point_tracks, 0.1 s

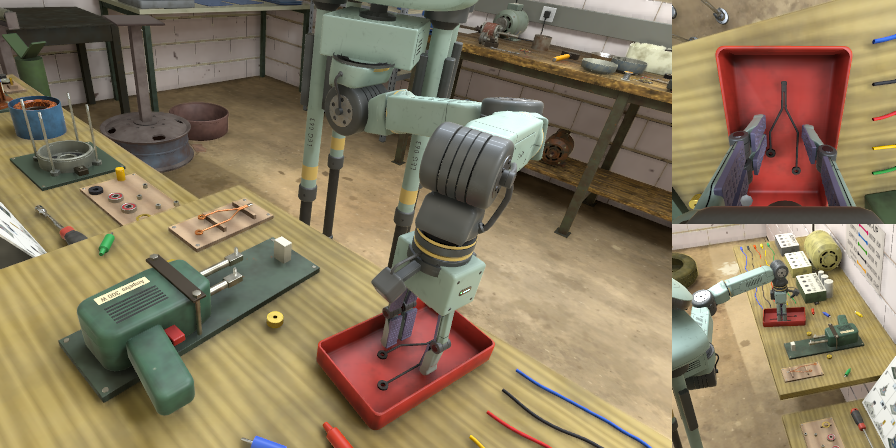R 96 150 559, -11 84 53, 57 49 -65, 44. Camera 1336, 11 -84 -53
0: (434.7, 267.8, 0.495)
1: (395.5, 327.1, 0.580)
2: (431.2, 361.7, 0.538)

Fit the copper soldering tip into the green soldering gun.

0: (437.0, 259.9, 0.489)
1: (395.0, 318.8, 0.576)
2: (435.8, 357.8, 0.529)
